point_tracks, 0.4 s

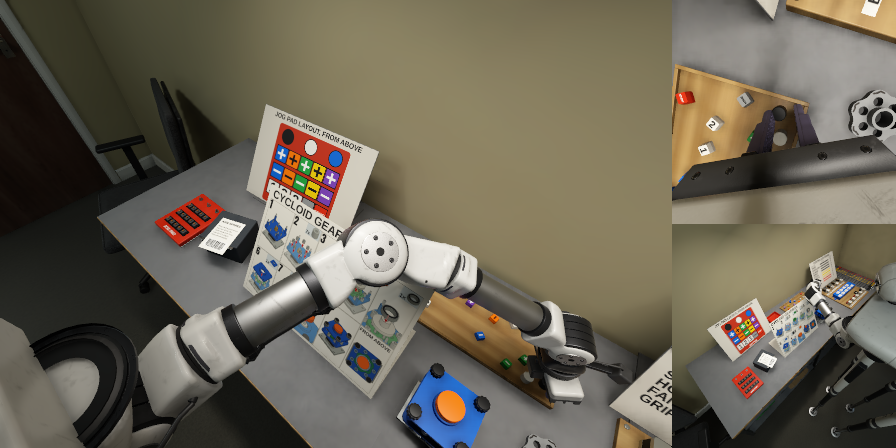R 448 337 638, 32 68 66, -16 72 -67, 28. Base. Camera 727, 2 -67 -74
0: (557.2, 361.8, 0.559)
1: (544.9, 371.4, 0.654)
2: (552.0, 396.1, 0.622)
base: (0.000, 0.000, 0.000)

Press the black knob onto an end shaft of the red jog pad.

0: (554.9, 362.9, 0.565)
1: (543.7, 376.6, 0.654)
2: (548.3, 393.0, 0.633)
